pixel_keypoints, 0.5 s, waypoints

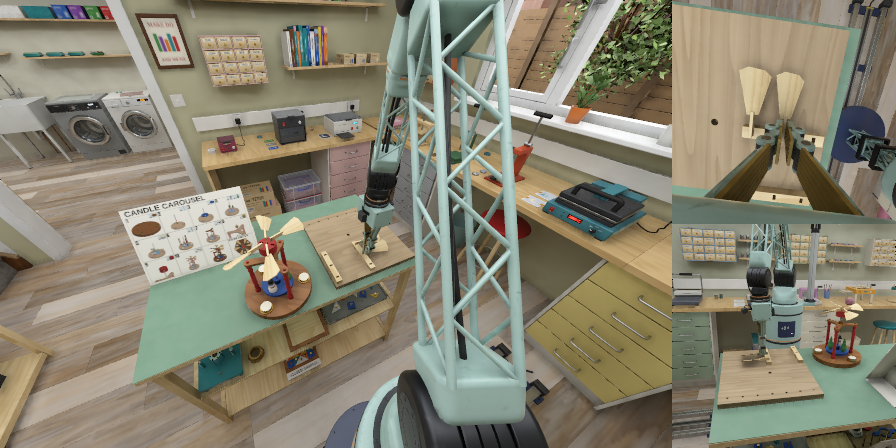R 134 103 952, -4 77 64, 42 59 -69, 5. Base. Camera 758, 0 -76 -65

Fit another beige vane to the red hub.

R529487429526520432527522441 B500500500
